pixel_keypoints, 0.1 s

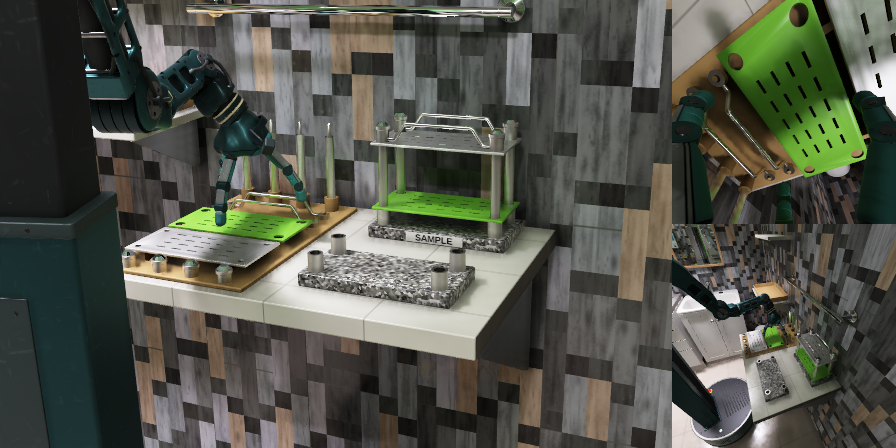R -153 -40 1599, 6 93 37, -100 9 -5, 148, tips 0 -92 148, 79 46 149, -79 46 149. Base. Camera 525, -3 -95 -32

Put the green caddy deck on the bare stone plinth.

R406376502t500499500i500500500m500500500 B500500500
